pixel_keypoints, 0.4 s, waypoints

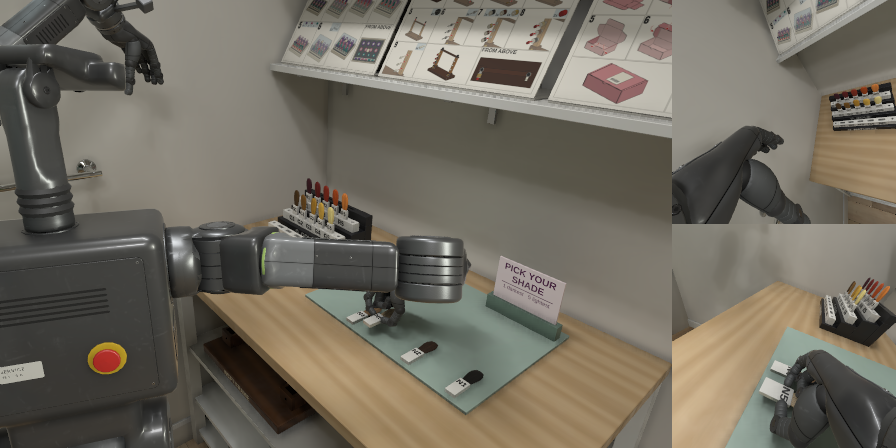R 93 218 1074, -31 93 19, -62 -35 71, 10, tips 18 29 107, 18 64 108, 7 45 63, -10 42 56, -22 42 51. L -425 -310 1056, -2 89 46, -20 45 -87, 96, tips 15 12 123, 21 -106 124, 4 -106 125, -13 -107 122, -28 -104 102. Base. Camera 650, 3 -92 -39

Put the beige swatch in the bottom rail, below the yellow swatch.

R540543521532617535527611528t500507497i501493497m500500500r500502499l500500500 L299203500293298501322283501 B500500500
